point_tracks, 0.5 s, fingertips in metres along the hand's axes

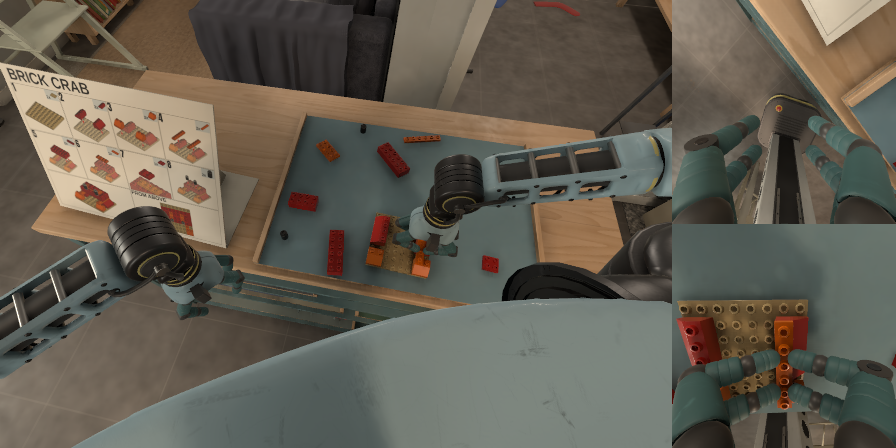R 177 44 634, 0 45 89, 97 21 -11, 6, tips 19 -11 107, 19 11 107, -19 11 107, -19 -11 108. L -223 124 554, 0 46 89, 80 -54 28, 49, tips 18 33 131, 19 -33 131, -19 -33 131, -19 33 131. Base. Head -19 63. Camera 1446, 0 -45 -89
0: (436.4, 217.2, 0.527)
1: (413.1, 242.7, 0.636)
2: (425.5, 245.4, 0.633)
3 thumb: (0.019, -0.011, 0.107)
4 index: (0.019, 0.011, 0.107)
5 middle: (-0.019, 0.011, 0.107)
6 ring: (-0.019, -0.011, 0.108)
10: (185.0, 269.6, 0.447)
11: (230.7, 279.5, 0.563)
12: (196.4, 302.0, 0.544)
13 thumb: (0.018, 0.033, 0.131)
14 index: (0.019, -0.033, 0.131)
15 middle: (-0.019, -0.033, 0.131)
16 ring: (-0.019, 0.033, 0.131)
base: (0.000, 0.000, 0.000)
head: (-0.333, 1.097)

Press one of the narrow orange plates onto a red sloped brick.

0: (436.2, 216.9, 0.527)
1: (411.9, 242.3, 0.635)
2: (426.3, 245.5, 0.632)
3 thumb: (0.019, -0.014, 0.108)
4 index: (0.019, 0.015, 0.108)
5 middle: (-0.019, 0.015, 0.108)
6 ring: (-0.019, -0.014, 0.108)
10: (182.8, 270.4, 0.446)
11: (229.1, 280.0, 0.563)
12: (194.6, 302.7, 0.543)
14 index: (0.019, -0.033, 0.130)
